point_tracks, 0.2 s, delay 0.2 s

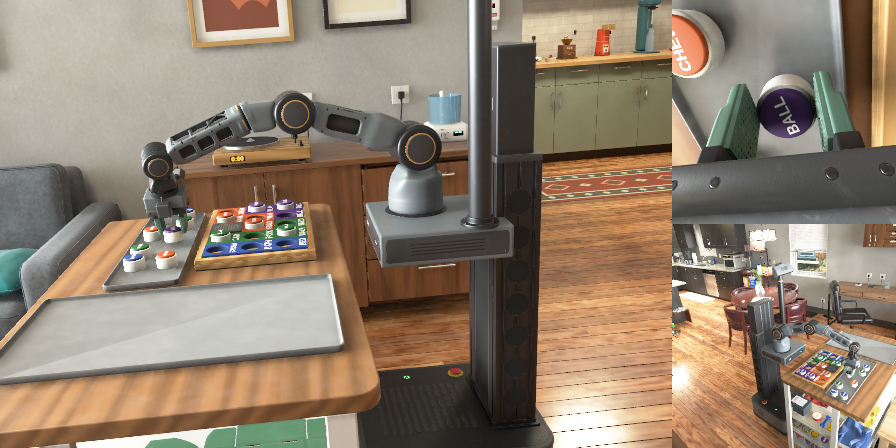R -408 6 1592, 5 82 57, 100 -8 1, 45. Base. Camera 1291, -7 -95 -29
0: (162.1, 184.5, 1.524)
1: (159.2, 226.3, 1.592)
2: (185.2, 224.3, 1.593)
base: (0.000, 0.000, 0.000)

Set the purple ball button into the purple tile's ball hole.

0: (164.1, 172.1, 1.519)
1: (163.2, 214.3, 1.587)
2: (185.1, 212.8, 1.588)
